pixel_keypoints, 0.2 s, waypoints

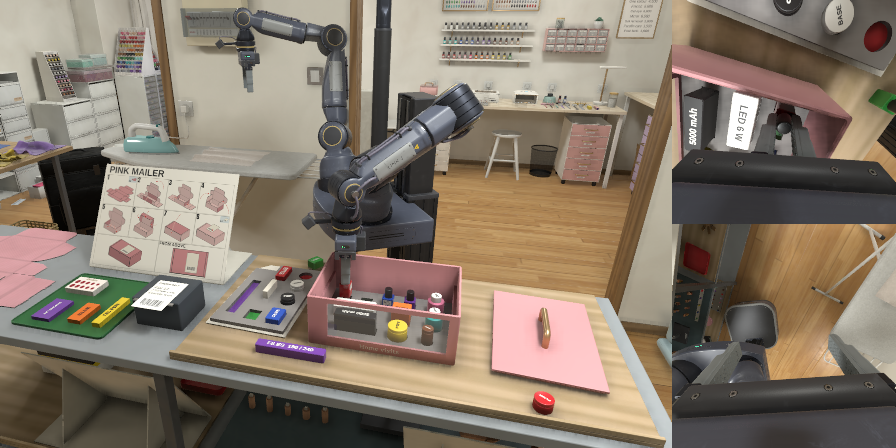R -313 -491 1685, 0 92 40, -27 -38 88, 110. L 23 125 1124, 0 92 40, 5 -40 92, 17. Base. Camera 655, 0 -92 -40

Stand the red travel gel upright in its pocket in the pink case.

R409241500 L509508500509574494508580507 B500500500
